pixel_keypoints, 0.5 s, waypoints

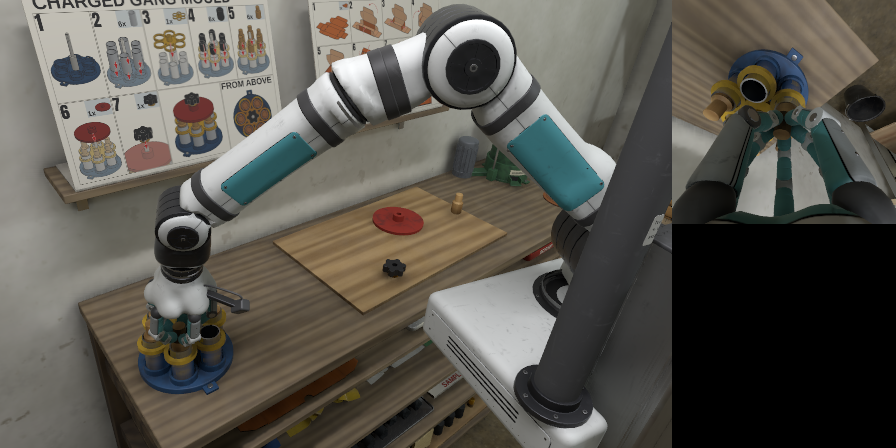R -260 176 835, -22 73 65, -92 6 -39, 16, tips 0 -16 147, 15 -4 147, 9 13 146, -10 14 148, -17 -5 148. Base. Camera 723, 7 -85 -52

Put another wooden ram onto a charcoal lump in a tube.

R347594508351662504338665511t500502499i498500499m498498499r501496499l503502499 B500500500
